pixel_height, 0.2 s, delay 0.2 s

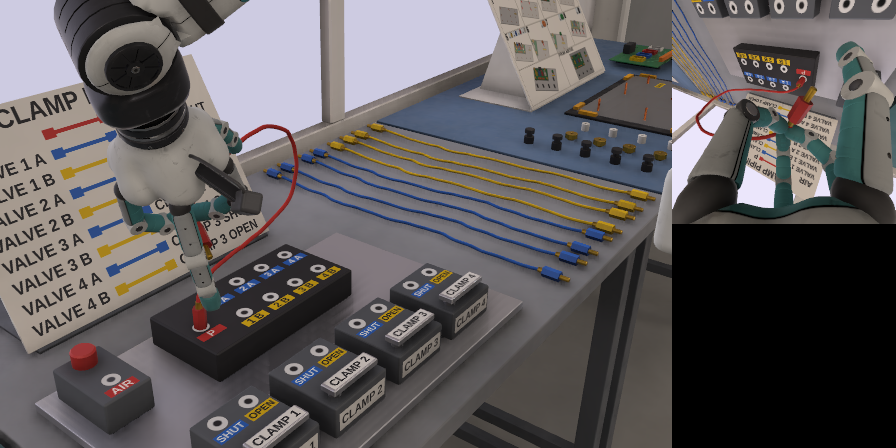R -144 331 679, 5 84 54, -100 1 7, 0, tips 0 -6 133, 89 -29 145, 5 6 132, -6 7 134, -88 -29 145. Base. Camera 558, 0 45 89, 100 1 0

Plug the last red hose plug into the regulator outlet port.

R098211235509466502500t500510491i500501500m494493493r508491491l500500500 B500500500
